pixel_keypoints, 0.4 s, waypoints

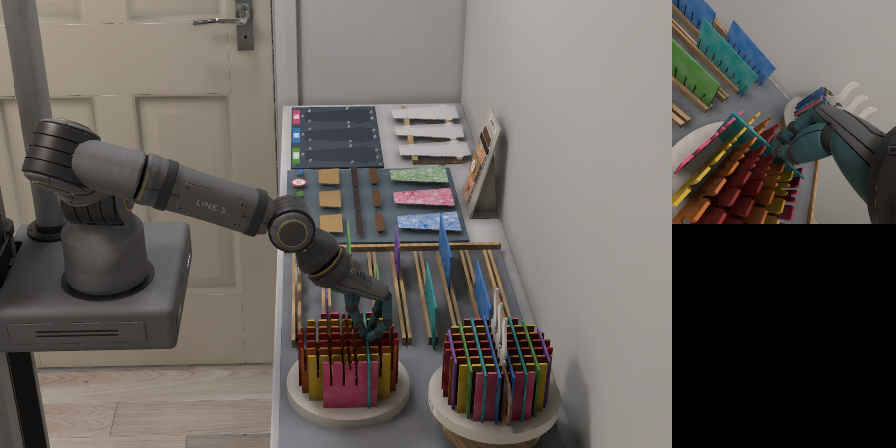R 46 155 1558, 1 87 49, 100 -2 2, 0, tips 12 35 104, 18 43 106, 3 43 105. Base. Camera 1811, 0 -87 -49

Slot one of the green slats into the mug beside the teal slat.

R536492533525597532547596532t501493500i500509500m500509500 B500500500
